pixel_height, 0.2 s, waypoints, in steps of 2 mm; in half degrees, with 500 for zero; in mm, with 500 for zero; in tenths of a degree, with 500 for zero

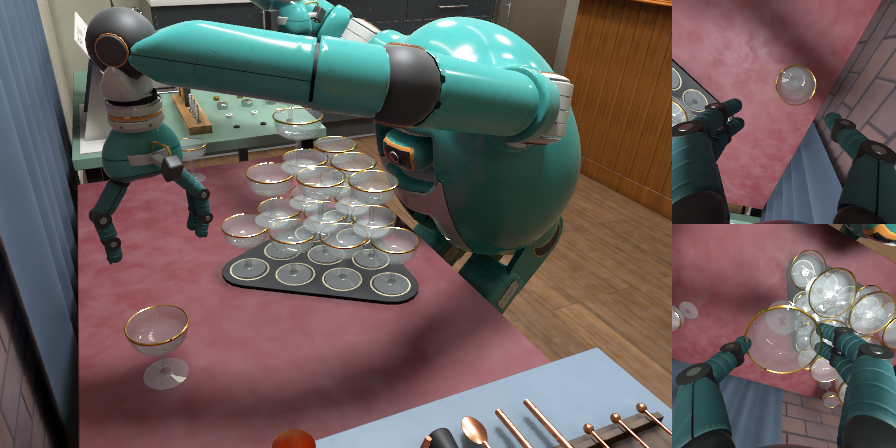R -82 274 1011, -1 100 0, 73 0 -68, 72, tips 0 -46 145, 12 43 146, -12 43 146. L -220 354 593, 0 100 0, -77 0 -64, 92, tips 0 55 145, 12 -54 147, -12 -53 147. Base. Camera 1290, 1 49 87, 100 -1 0

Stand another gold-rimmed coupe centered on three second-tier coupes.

R306076519500496500485t500509499i500493499m500493499 L151267449500500501501t500500500i500499500m500500500 B500500500
